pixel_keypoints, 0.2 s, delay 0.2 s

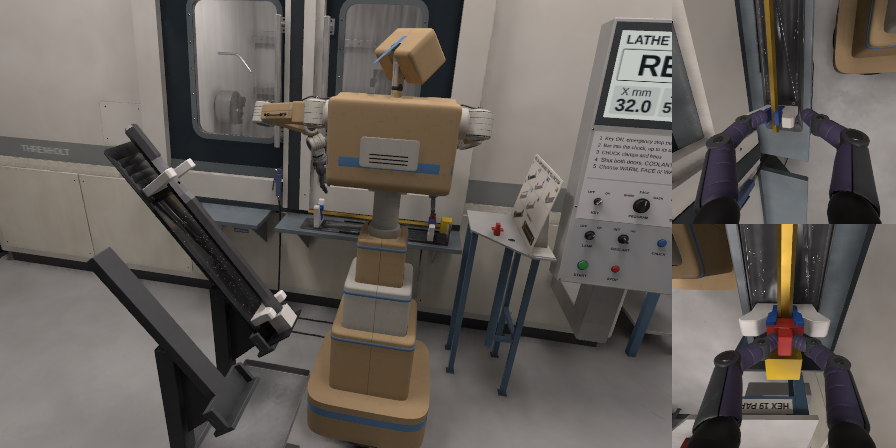R 458 -45 2012, 6 92 38, 22 -39 89, 9, tips 0 -12 145, 0 14 145. L -41 -172 1977, 20 76 62, -20 65 -74, 39, tips 0 28 146, 0 -27 147. Base. Camera 1525, 4 -92 -40

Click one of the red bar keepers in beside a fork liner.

R596448500595486496595482503t500496500i500503500 L485411500489450497492437502t500500500i500500500 B500500500
